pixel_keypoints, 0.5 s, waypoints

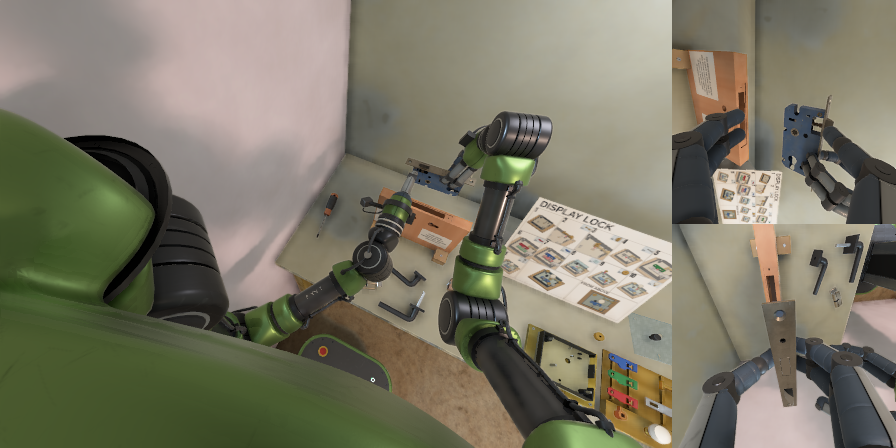R 289 -122 701, -23 37 90, -45 78 -43, 7, tips 0 -12 144, 12 12 146, -12 13 147. L 182 -80 712, 40 -46 79, 21 -79 -57, 86, tips 0 52 145, 12 -51 147, -12 -51 147. Base. Camera 952, 0 -48 -88

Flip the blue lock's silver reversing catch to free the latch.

R634410582605444567603451573t500525487i500474486m500473485 L553501581571444570557495570t500501500i500500500m500500500 B500500500
